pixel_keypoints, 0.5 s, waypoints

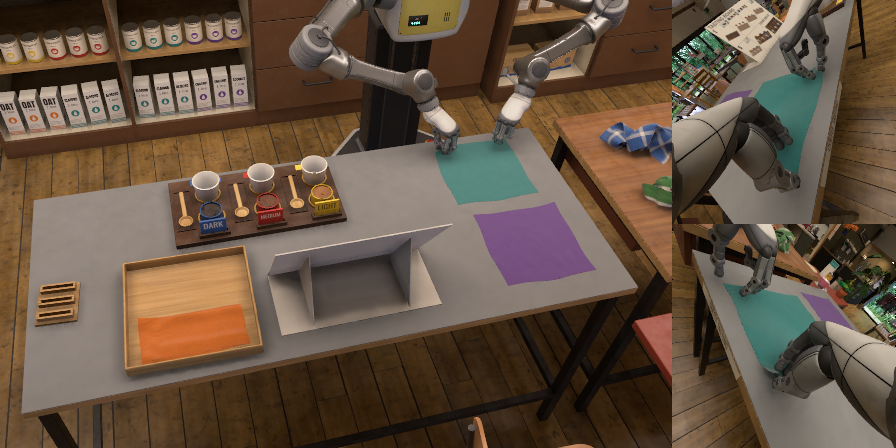R 337 -242 2120, -2 68 73, 78 48 -41, 9, tips 16 37 135, 24 62 135, 7 63 135, -11 44 71. L 530 -280 2154, -5 69 72, 54 -59 61, 42, tips 12 -8 134, 25 -67 136, 7 -67 135, -11 -43 71. Base. Camera 2231, 3 -67 -74

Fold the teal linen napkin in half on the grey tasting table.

R610341501602384500607388502t501502497i500500500m499501500r500500500 L669323499666364497655373503t500500500i500500500m500500500r500500500 B500500500
